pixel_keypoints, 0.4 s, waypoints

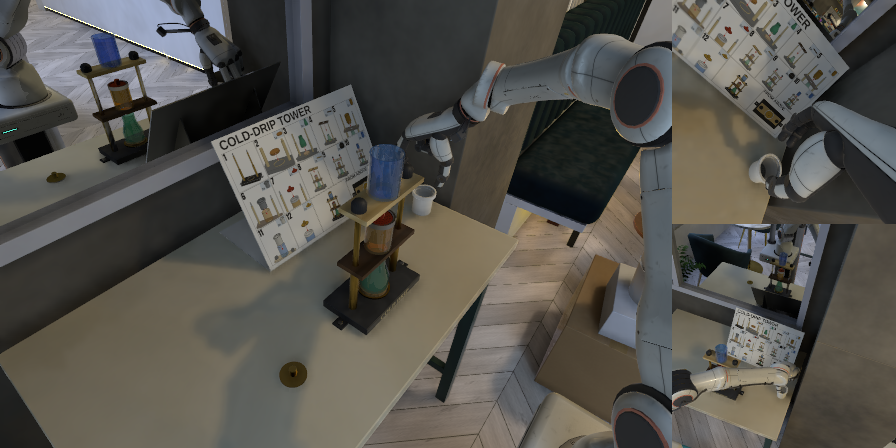R 213 -122 1057, 7 72 70, -76 -41 50, 70, tips 21 21 177, 34 112 178, 9 112 178, -14 57 94, -30 55 85. Base. Camera 689, 2 -77 -64

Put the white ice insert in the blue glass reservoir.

R591387527602455526572435525t500500500i500500500m500500500r500500500l500500500 B500500500
